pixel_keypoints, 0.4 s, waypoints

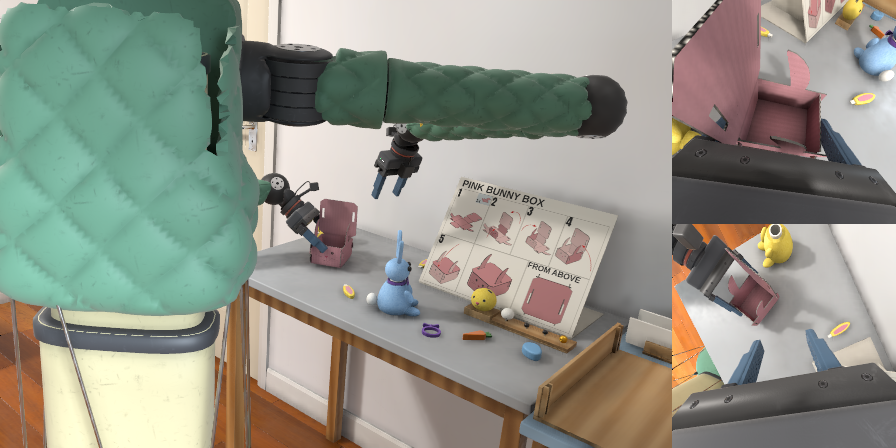R 131 -83 1801, -28 76 58, 82 -13 56, 60. L -21 49 1903, 72 70 -1, -29 28 -91, 95. Camera 707, 6 -95 -32

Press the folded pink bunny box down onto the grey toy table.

R565389498537448498565444499 L460483501485537503496520499
